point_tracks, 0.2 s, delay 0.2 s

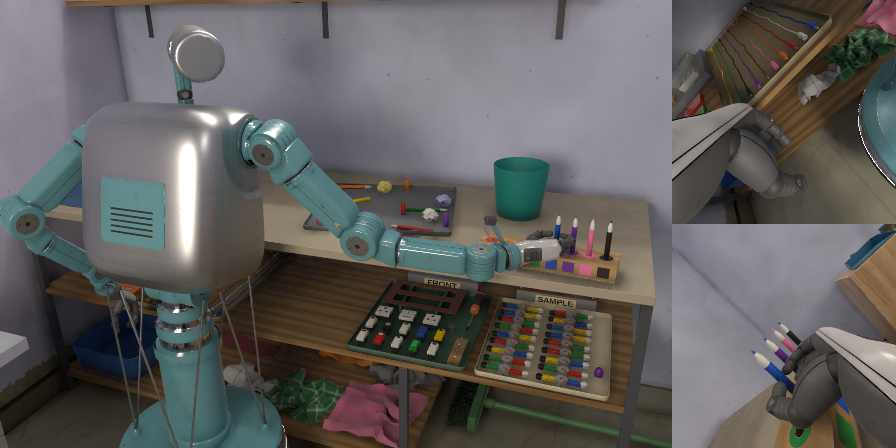R 528 25 1496, 62 -33 71, 78 16 -60, 7, tips 18 32 107, 18 62 108, 6 45 69. L -637 308 1893, -6 99 15, -40 11 -91, 46, tips 15 -16 124, 21 -77 125, 4 -77 125. Base. Camera 1456, -4 -92 -38
0: (537.4, 251.8, 1.410)
1: (551.5, 232.4, 1.504)
2: (562.6, 234.3, 1.488)
3: (0.018, 0.032, 0.107)
4: (0.018, 0.062, 0.108)
5: (0.006, 0.045, 0.069)
10: (124.0, 286.5, 1.875)
11: (115.6, 328.1, 1.863)
12: (131.1, 322.3, 1.923)
13: (0.015, -0.016, 0.124)
14: (0.021, -0.077, 0.125)
15: (0.004, -0.077, 0.125)
base: (0.000, 0.000, 0.000)

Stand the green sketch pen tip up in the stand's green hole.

0: (536.1, 252.1, 1.407)
1: (549.6, 232.6, 1.501)
2: (562.0, 234.7, 1.483)
3: (0.018, 0.028, 0.107)
4: (0.018, 0.065, 0.108)
5: (0.006, 0.044, 0.074)
10: (123.8, 286.4, 1.875)
11: (115.5, 328.1, 1.863)
12: (131.0, 322.3, 1.923)
14: (0.021, -0.078, 0.125)
